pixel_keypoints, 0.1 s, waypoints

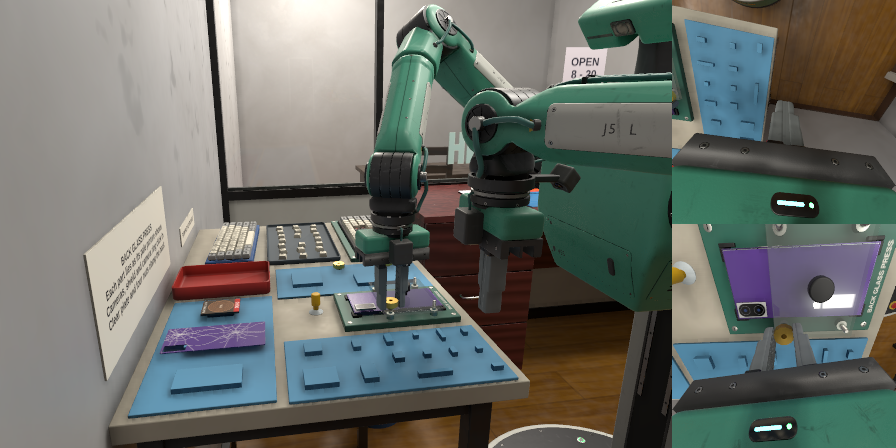R 91 126 769, 1 96 27, 96 -9 27, 22. L 183 92 551, 1 96 27, 16 27 -95, 0. Base. Camera 377, -1 -96 -27

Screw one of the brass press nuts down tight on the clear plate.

R555508501546620482560603521 L659467500657619497647606505 B500500500
